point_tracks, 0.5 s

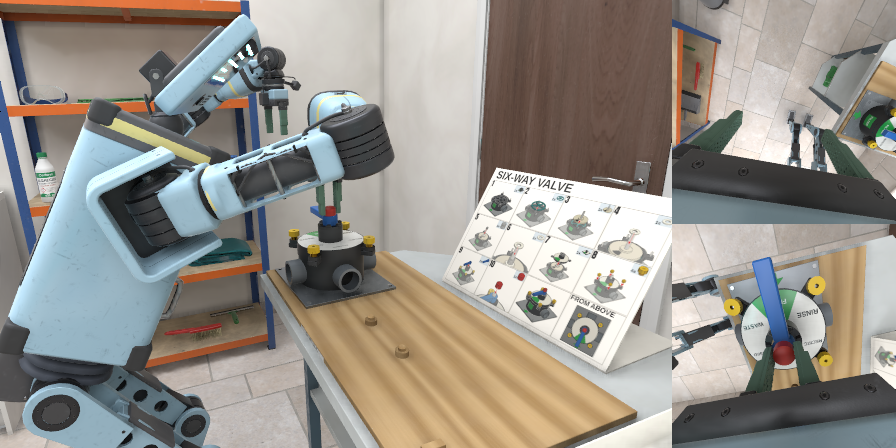R -15 -35 1031, 4 96 29, 92 -15 36, 27. L -185 -294 1385, 3 96 28, 48 23 -85, 110. Base. Camera 442, -3 -96 -28
0: (326.3, 156.2, 0.995)
1: (319.2, 209.1, 1.022)
2: (337.9, 206.4, 1.039)
10: (273.0, 89.1, 1.352)
11: (283.7, 130.2, 1.330)
12: (268.4, 128.2, 1.440)
base: (0.000, 0.000, 0.000)

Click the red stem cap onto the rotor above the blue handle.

0: (327.5, 159.5, 0.998)
1: (325.1, 211.5, 1.028)
2: (333.1, 210.4, 1.035)
10: (273.5, 89.4, 1.353)
11: (284.2, 130.4, 1.331)
12: (268.9, 128.4, 1.441)
